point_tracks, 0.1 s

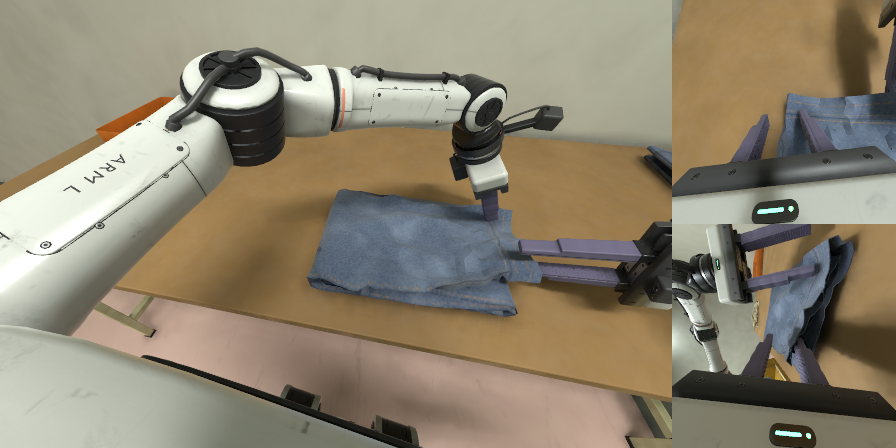R 308 55 364, -88 -3 47, 31 71 63, 42. L 329 -46 490, 55 47 70, -7 85 -52, 57. Base. Head 15 48. Camera 1183, 0 -67 -74
0: (636.3, 265.6, 0.308)
1: (528.9, 244.5, 0.344)
2: (520.5, 268.2, 0.383)
10: (480.3, 166.9, 0.406)
11: (490.8, 216.7, 0.470)
12: (480.8, 188.4, 0.509)
base: (0.000, 0.000, 0.000)
head: (0.262, 0.836)

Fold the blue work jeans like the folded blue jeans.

0: (636.4, 264.7, 0.307)
1: (529.0, 243.7, 0.344)
2: (520.5, 267.5, 0.383)
10: (480.0, 166.2, 0.406)
11: (490.5, 215.9, 0.470)
12: (480.6, 187.7, 0.510)
head: (0.260, 0.836)
